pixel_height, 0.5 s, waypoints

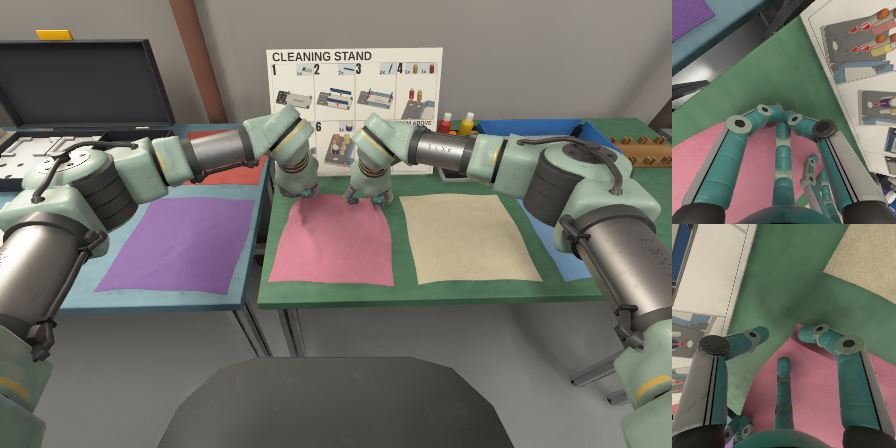R 74 512 554, 0 91 42, -3 42 -91, 40, tips 0 -28 147, 24 13 146, -25 14 147. L -78 489 539, 2 91 42, 3 -42 91, 0, tips 0 6 148, 12 -2 148, -4 -3 147. Base. Head 0 48. Camera 533, 0 75 67, 100 0 0

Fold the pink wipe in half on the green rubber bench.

R363196015500500500483t500510500i492496500m508496500 L302190044500500500517t500481488i474510484m522514483 B500500500 E500500
